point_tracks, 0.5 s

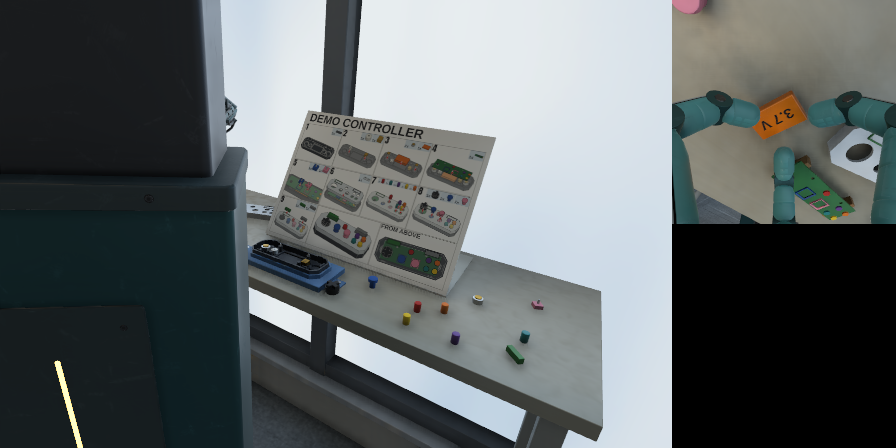R -356 -64 1017, -6 92 39, 98 13 -16, 43, tips 0 -30 136, 26 15 136, -25 15 137. Base. Camera 376, 6 -92 -38
0: (194.3, 152.5, 0.971)
1: (186.7, 196.8, 1.022)
2: (209.0, 199.8, 1.012)
3: (0.000, -0.030, 0.136)
4: (0.026, 0.015, 0.136)
5: (-0.025, 0.015, 0.137)
base: (0.000, 0.000, 0.000)

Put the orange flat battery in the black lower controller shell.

0: (194.7, 159.5, 0.976)
1: (187.0, 203.2, 1.027)
2: (209.2, 206.2, 1.018)
3: (0.000, -0.029, 0.136)
4: (0.026, 0.014, 0.136)
